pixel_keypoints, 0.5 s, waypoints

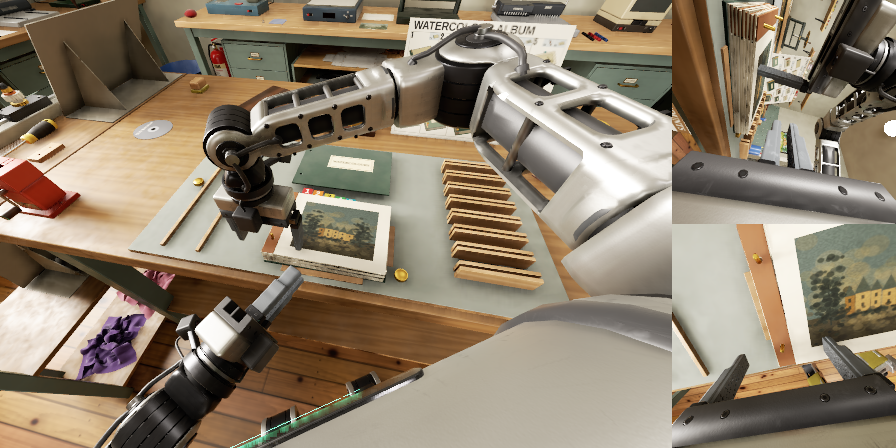R -125 26 454, 0 62 78, 98 16 -12, 103. L -64 81 353, 59 -66 48, -7 -62 -78, 10. Base. Head -20 52. Camera 436, 0 -62 -79

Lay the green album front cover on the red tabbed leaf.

R415442473400505480465522477 L390691507453574502457587502 E501499
